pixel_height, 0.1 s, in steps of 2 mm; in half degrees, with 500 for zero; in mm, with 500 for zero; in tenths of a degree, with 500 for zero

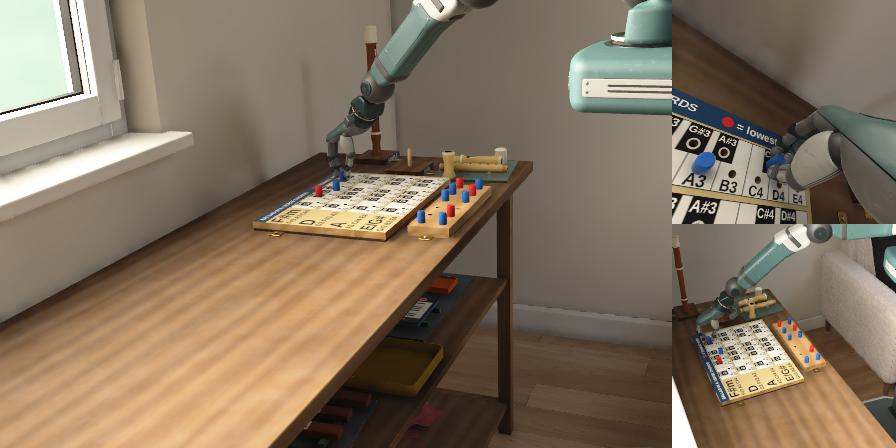R -16 496 1914, 0 100 0, -68 0 74, 7, tips 15 36 124, 24 59 125, 6 57 125. Base. Camera 1318, -2 31 95, 100 7 0

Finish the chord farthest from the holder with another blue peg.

R342171410500500500493t502511496i498493498m500497499 B500500500
